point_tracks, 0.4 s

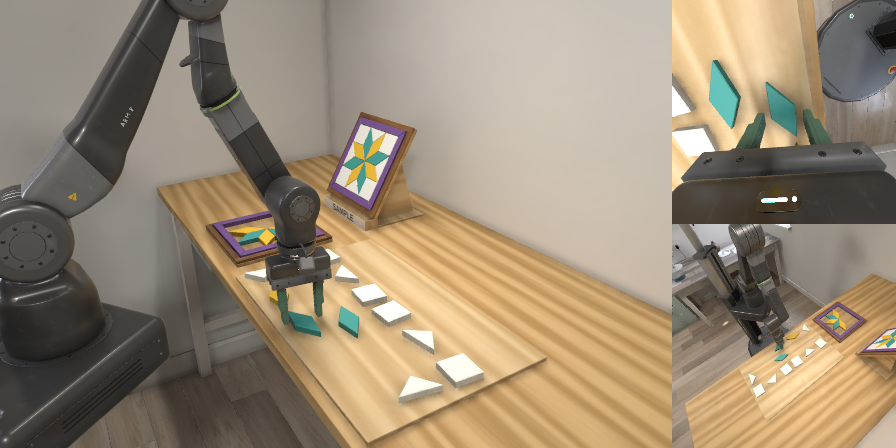R -64 167 985, 4 92 40, -94 17 -31, 54. Base. Camera 584, -4 -92 -40
0: (296.4, 255.1, 0.937)
1: (319.4, 307.5, 0.996)
2: (281.7, 316.3, 0.974)
base: (0.000, 0.000, 0.000)

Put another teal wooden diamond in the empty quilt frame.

0: (296.6, 258.3, 0.940)
1: (309.4, 312.7, 0.993)
2: (292.0, 316.8, 0.983)
